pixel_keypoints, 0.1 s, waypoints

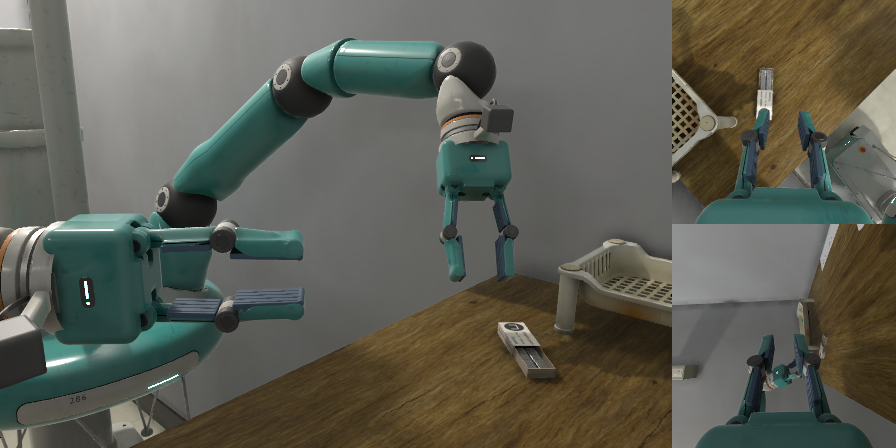R -35 32 357, 100 -1 3, 0 97 25, 26. L 149 43 586, 0 94 -34, -100 0 0, 37. Camera 260, 0 -97 -25

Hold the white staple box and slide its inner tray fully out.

R252577501442521501444624501 L619387504599541504654541505
